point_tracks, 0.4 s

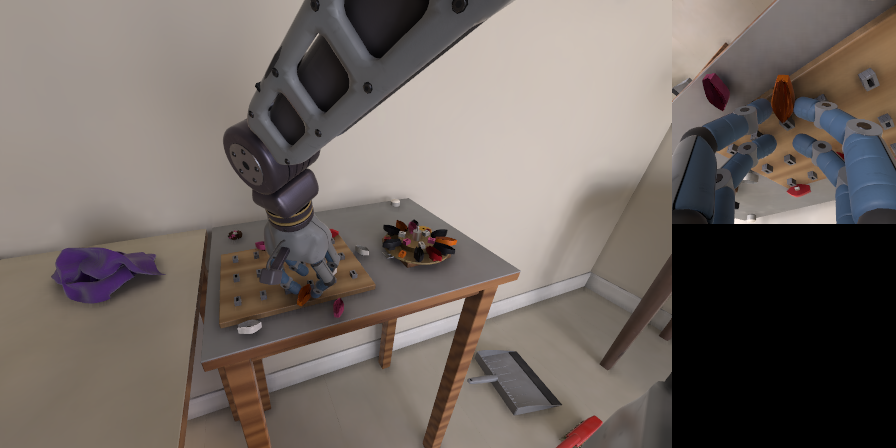R -47 96 468, 8 70 71, -96 -14 24, 17, tips 18 -17 147, 18 16 147, -18 15 147, -18 -15 147. Base. Head -19 28. Camera 344, 0 -88 -47
0: (295.1, 231.0, 0.383)
1: (317.8, 280.6, 0.463)
2: (297.7, 276.7, 0.472)
3: (0.018, -0.017, 0.147)
4: (0.018, 0.016, 0.147)
5: (-0.018, 0.015, 0.147)
6: (-0.018, -0.015, 0.147)
base: (0.000, 0.000, 0.000)
head: (-0.334, 0.489)

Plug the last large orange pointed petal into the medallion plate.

0: (297.3, 213.7, 0.376)
1: (317.6, 267.3, 0.456)
2: (307.1, 264.4, 0.463)
3: (0.018, -0.002, 0.141)
4: (0.018, -0.007, 0.138)
5: (-0.018, -0.006, 0.138)
6: (-0.018, 0.006, 0.138)
